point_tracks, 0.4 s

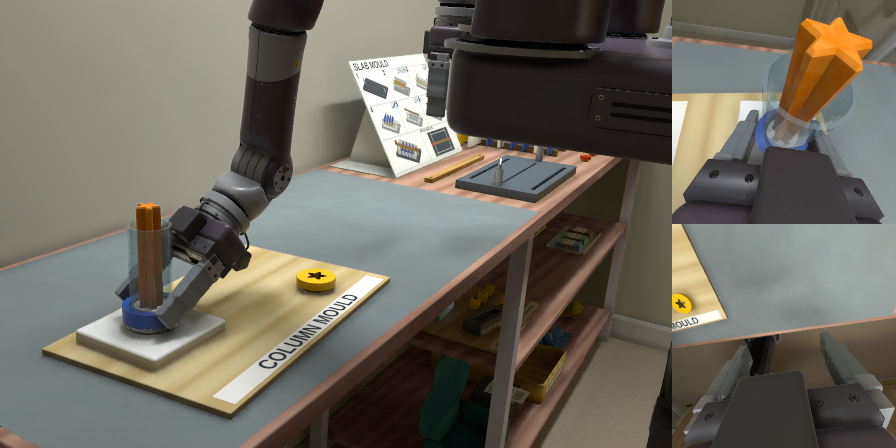R 180 -191 1148, -5 95 31, 49 -24 84, 94. L -219 93 836, -55 73 -40, -76 -25 60, 67. Base. Camera 410, 5 -95 -31
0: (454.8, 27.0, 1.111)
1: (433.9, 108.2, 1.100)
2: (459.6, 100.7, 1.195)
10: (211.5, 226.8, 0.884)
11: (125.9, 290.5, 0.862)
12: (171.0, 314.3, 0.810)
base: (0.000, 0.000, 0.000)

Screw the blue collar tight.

0: (452.9, 26.6, 1.110)
1: (432.0, 107.8, 1.099)
2: (457.9, 100.3, 1.194)
10: (226.6, 249.2, 0.827)
11: (150.4, 293.7, 0.877)
12: (139.6, 321.3, 0.804)
